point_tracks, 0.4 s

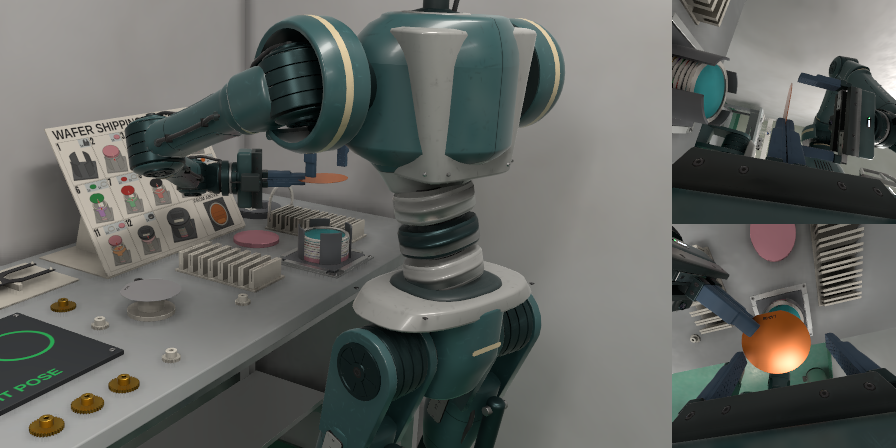R -18 -116 1544, -3 96 29, 51 -24 83, 110. L -73 -89 1537, 100 0 7, 3 -96 -28, 0. Base. Camera 533, 4 -96 -29
0: (327.6, 104.0, 1.509)
1: (308.5, 170.4, 1.490)
2: (342.3, 159.0, 1.597)
10: (237.1, 177.3, 1.528)
11: (298.3, 173.0, 1.535)
12: (298.2, 182.8, 1.540)
base: (0.000, 0.000, 0.000)

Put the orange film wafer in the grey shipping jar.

0: (327.5, 103.9, 1.508)
1: (308.4, 170.3, 1.489)
2: (342.3, 158.9, 1.597)
10: (240.6, 176.2, 1.537)
11: (301.5, 171.9, 1.544)
12: (301.3, 181.8, 1.549)
